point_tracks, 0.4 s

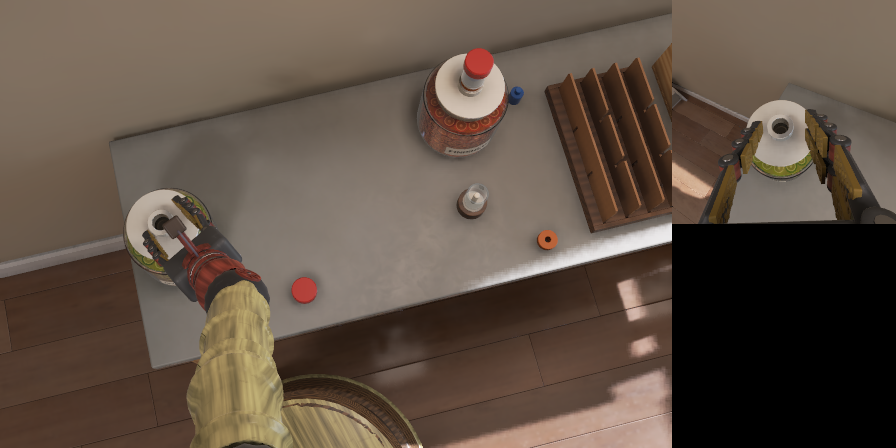R -254 3 1288, -47 -35 81, 74 -65 15, 56. Camera 1486, 0 -24 -97
0: (194.5, 254.3, 1.191)
1: (149.0, 241.0, 1.282)
2: (187.3, 208.5, 1.294)

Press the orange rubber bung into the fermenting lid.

0: (256.6, 262.5, 1.165)
1: (207.8, 242.8, 1.258)
2: (249.3, 213.3, 1.268)
